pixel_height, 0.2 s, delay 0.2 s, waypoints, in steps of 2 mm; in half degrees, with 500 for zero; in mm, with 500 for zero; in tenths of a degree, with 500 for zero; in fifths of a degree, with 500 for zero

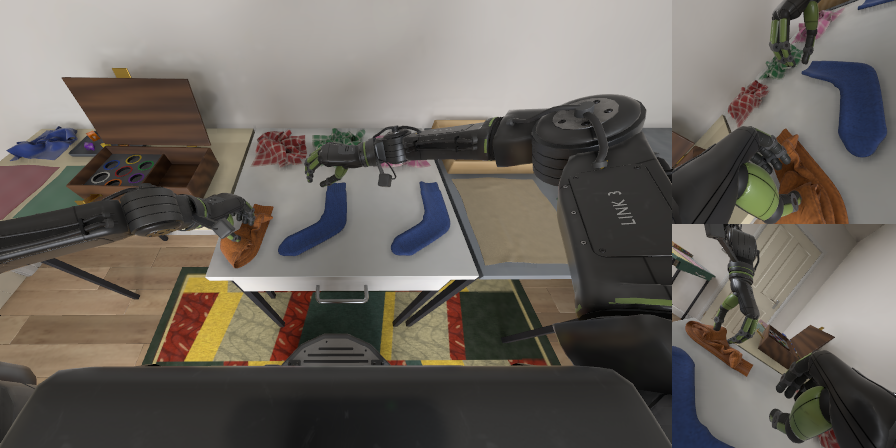R -50 430 444, -53 85 5, -84 -53 8, 21, tips 15 29 124, 21 65 125, 4 65 125, -12 65 122, -27 67 109. L -232 467 310, 1 100 1, -32 2 -95, 36, tips 15 -21 124, 21 -72 125, 4 -72 125, -13 -73 122, -27 -75 110. Base. Head 0 55. Camera 1294, 0 82 57, 100 0 0

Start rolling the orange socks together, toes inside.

R317179432500501500501t500500500i500500500m500500500r500500500l500500500 L242229412521500493500t500499500i500501500r500500500l500500500 B500500500 E499500
